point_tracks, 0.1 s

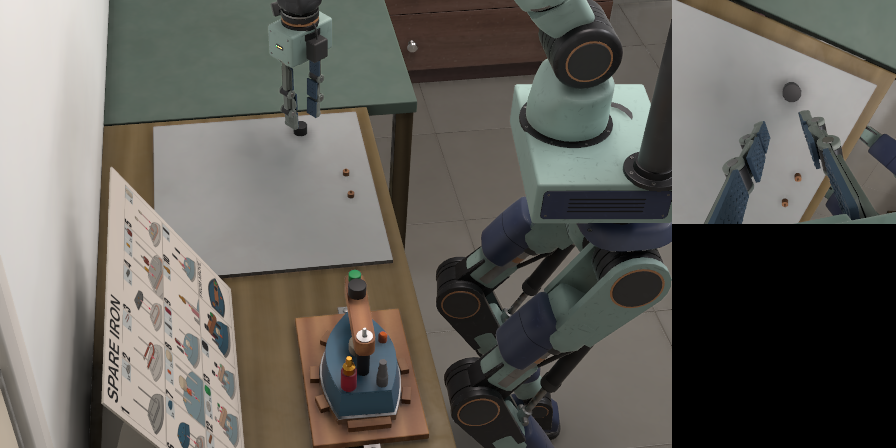R -59 -201 1921, 0 75 66, 72 -46 52, 40. Base. Camera 1988, 1 -75 -66
0: (300.0, 51.8, 1.842)
1: (289.2, 116.5, 1.906)
2: (313.9, 102.8, 1.937)
base: (0.000, 0.000, 0.000)

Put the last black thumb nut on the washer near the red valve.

0: (298.1, 47.0, 1.868)
1: (288.1, 111.3, 1.931)
2: (310.2, 96.6, 1.965)
